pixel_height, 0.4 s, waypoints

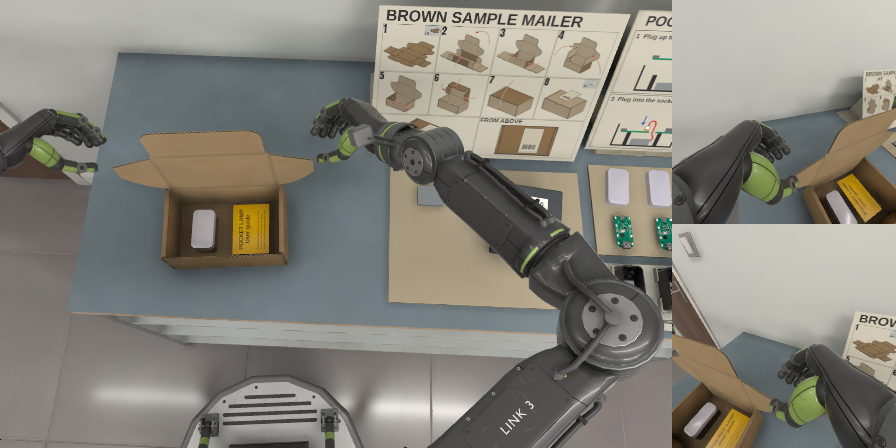R -24 782 389, -64 77 -8, -13 -1 99, 31, tips 15 24 124, 21 70 125, 4 70 125, -12 70 122, -27 73 110. L -390 783 374, 64 77 -4, -6 0 -100, 32, tips 15 -23 124, 21 -70 125, 4 -70 125, -12 -70 122, -27 -72 109. Base. Camera 1014, 0 95 31, 100 0 0

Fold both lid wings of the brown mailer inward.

R296158184499499500500i500500500m500500500r500500500l500500500 L125166183500499500501t500500500r500500500l499499500 B500500500
